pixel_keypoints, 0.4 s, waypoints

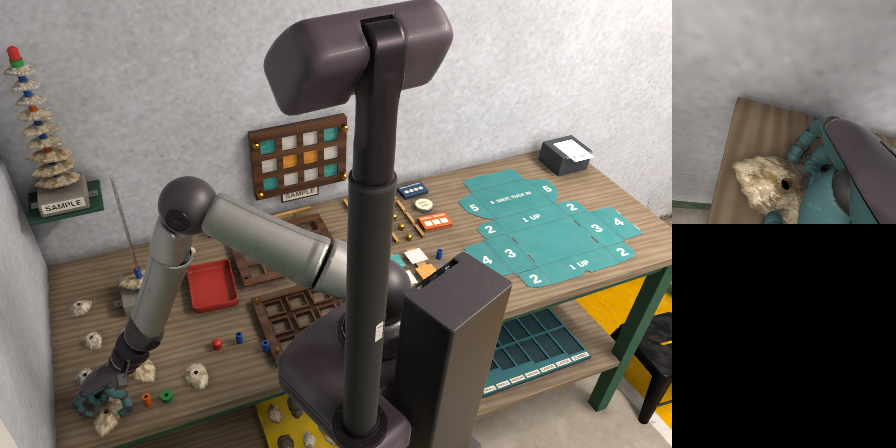R -493 412 1299, 3 88 47, -100 5 -3, 34, tips 15 13 111, 16 79 112, 6 44 67, -10 42 59, -22 41 53. Base. Camera 1152, 1 -77 -64

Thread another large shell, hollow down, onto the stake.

R258699483277766482259765484t501513498i501489497m500500497r500501498l500501498
